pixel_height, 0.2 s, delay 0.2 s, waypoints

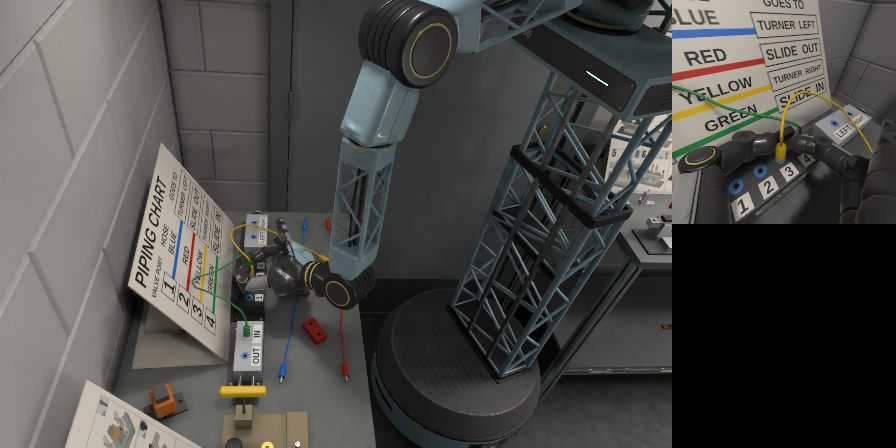R -120 872 778, -78 40 49, 53 -1 85, 17, tips 0 -21 158, 30 124 158, 0 18 161, -30 121 161. Camera 955, 6 68 73, 100 -9 0

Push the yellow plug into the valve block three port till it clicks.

R248261087499500500492t500505500i500502498m500494500r500504497
